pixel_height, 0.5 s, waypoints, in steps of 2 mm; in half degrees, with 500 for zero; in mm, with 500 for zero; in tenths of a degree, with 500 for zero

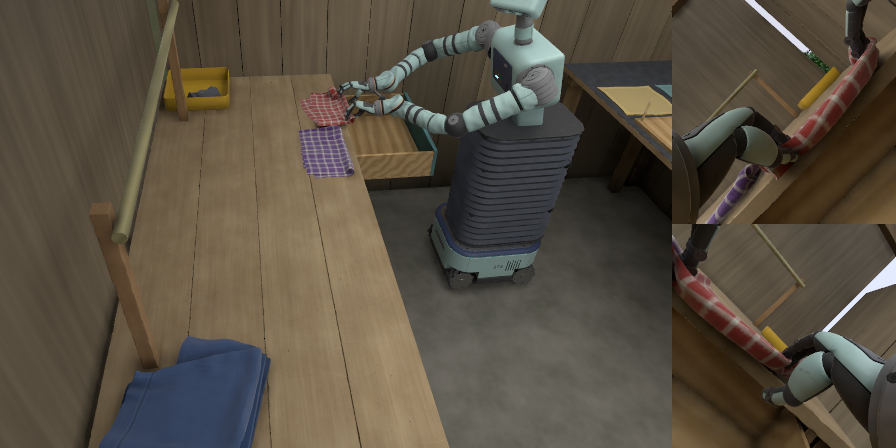R 75 1083 2080, -66 74 -10, -73 -67 -10, 40, tips 13 13 105, 18 66 105, 3 66 106. L 89 1080 1914, -66 75 2, 75 66 -1, 0, tips 13 -31 106, 18 -43 106, 3 -43 106. Base. Camera 1893, 2 66 75, 100 -4 0

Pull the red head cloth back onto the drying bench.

R346097405500500500499t500500500i500500500m500500500 L347116406t506459475i497527484m501515491 B500500500
